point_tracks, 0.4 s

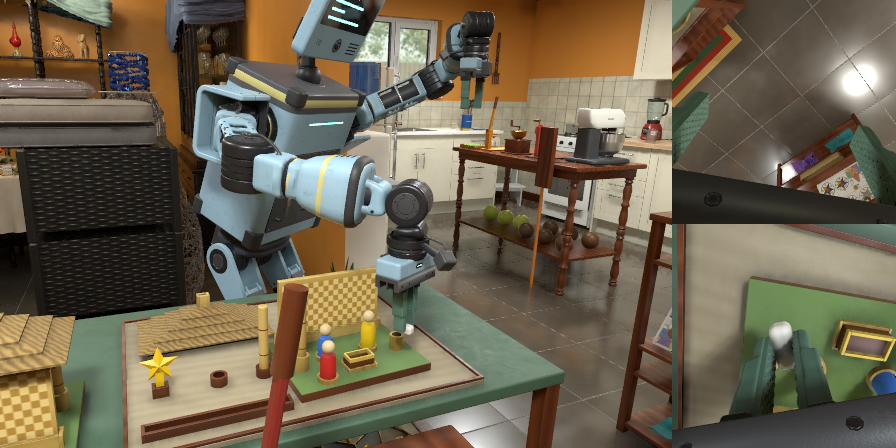R 116 167 867, -1 97 24, -66 17 -73, 15. L 378 -334 1417, -2 97 24, 52 -20 83, 110. Base. Camera 467, 2 -97 -25
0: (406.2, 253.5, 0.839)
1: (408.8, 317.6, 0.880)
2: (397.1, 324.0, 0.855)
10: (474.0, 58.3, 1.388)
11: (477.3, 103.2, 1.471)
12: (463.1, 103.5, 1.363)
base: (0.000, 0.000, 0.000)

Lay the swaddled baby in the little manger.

0: (394.7, 251.0, 0.830)
1: (394.0, 316.7, 0.868)
2: (390.3, 321.3, 0.850)
